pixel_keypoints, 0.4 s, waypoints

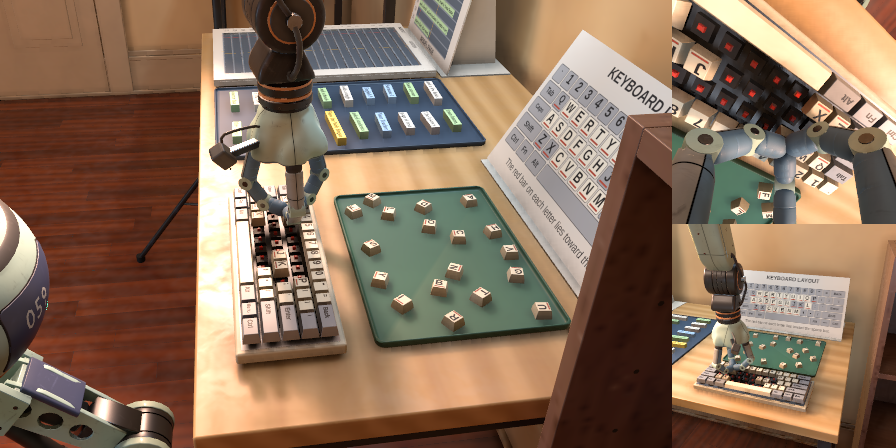R -57 -10 830, -1 83 55, -25 -54 80, 0, tips 0 -6 131, 8 5 131, -8 5 131. Base. Camera 480, 1 -83 -55

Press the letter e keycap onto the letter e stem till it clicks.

R450344495453484497451474493t500508496i490494494m510494494 B500500500
